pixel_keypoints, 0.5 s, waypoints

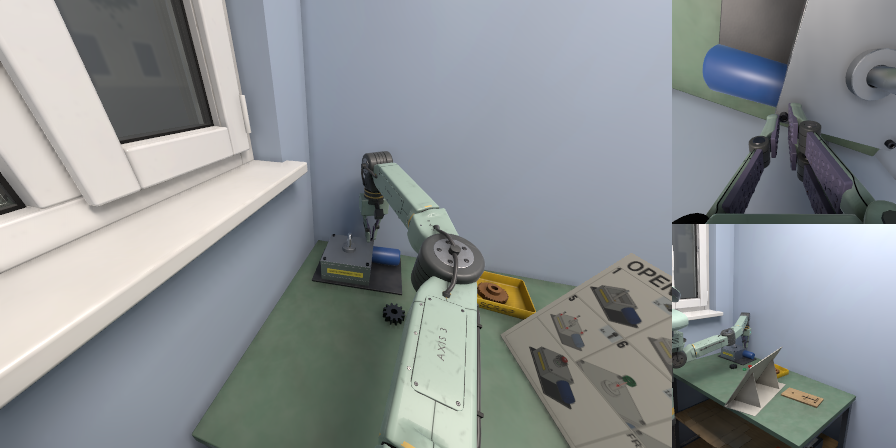R 119 36 785, 2 83 56, -100 5 -4, 9. Base. Camera 536, 0 -86 -51

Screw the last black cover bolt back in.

R537468500537516493533514505 B500500500
